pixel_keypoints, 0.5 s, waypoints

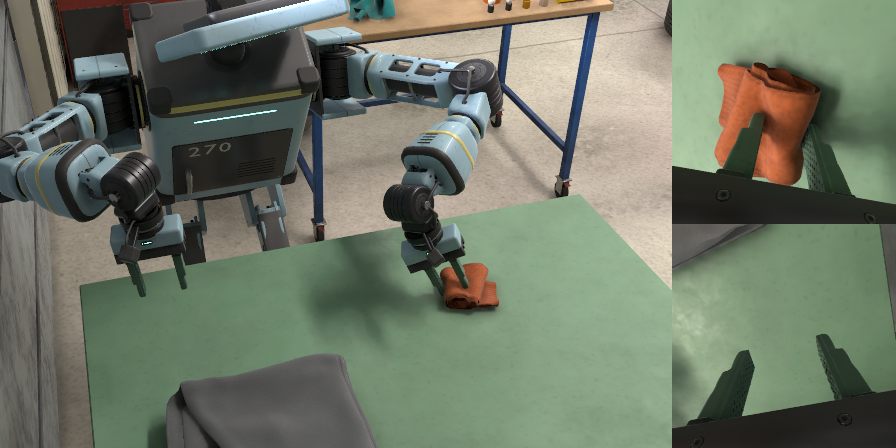R -291 101 1423, 11 80 59, -98 18 -6, 58. L 226 118 1648, 45 74 49, -89 33 32, 35. Base. Camera 1091, 0 -81 -59

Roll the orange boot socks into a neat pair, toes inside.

R309503500350582500304595500 L589523502611593498628582500 B501500500
